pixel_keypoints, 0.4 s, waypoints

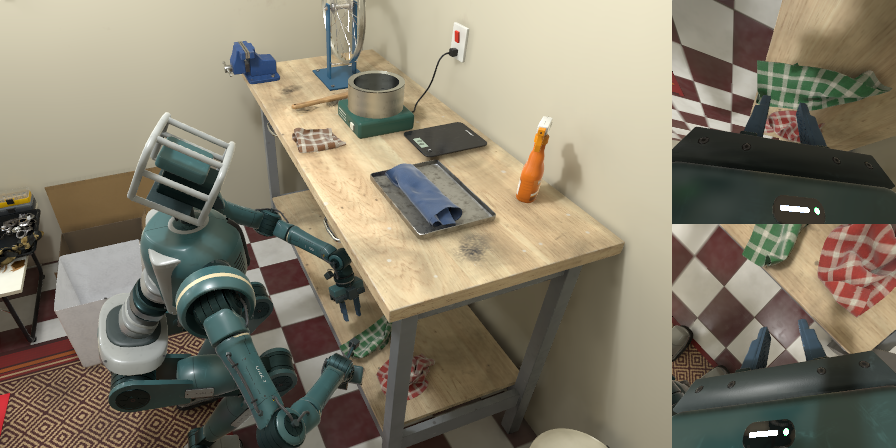R 34 466 1525, 12 40 91, 97 13 -18, 40. L 55 309 1702, 19 93 31, 87 -31 39, 38. Base. Camera 1647, -1 -79 -61

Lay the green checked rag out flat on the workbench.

R506717501502723500518727501 L508586503522628502508637502
